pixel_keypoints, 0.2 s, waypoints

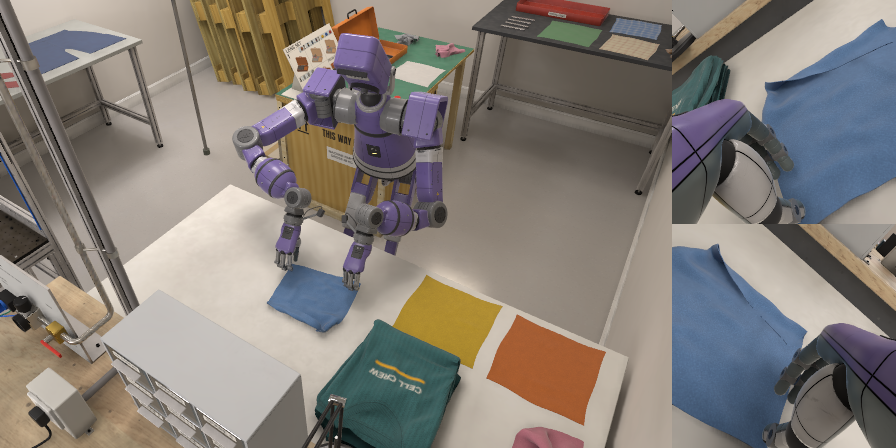R -146 130 1700, 2 75 67, -38 62 -68, 29, tips 15 25 124, 21 69 126, 4 69 125, -12 69 121. L 52 181 1638, 2 75 66, 38 -62 69, 29, tips 15 -25 125, 21 -69 126, 4 -69 125, -13 -69 122. Base. Camera 2067, -2 -75 -67

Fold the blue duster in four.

R454524511459557508455569513t500500500m500500500 L515550511518582508513595513t500500500 B500500500
